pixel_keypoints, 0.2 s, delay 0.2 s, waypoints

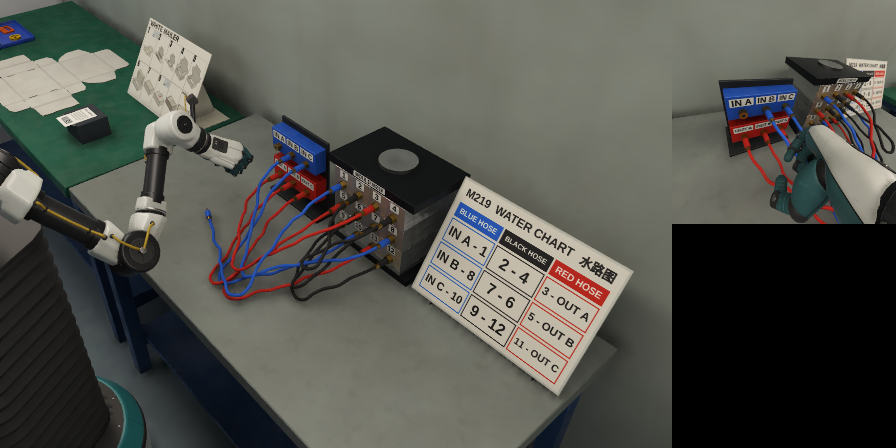R -269 -153 1702, 2 43 90, 100 3 -4, 11, tips 17 29 107, 17 65 108, 6 44 74, -10 41 66, -21 39 59. Base. Camera 2010, 1 -77 -64

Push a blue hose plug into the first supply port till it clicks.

R380391515378429512392427515t500500500i499500500m500500499r500500499l499500500 B500500500
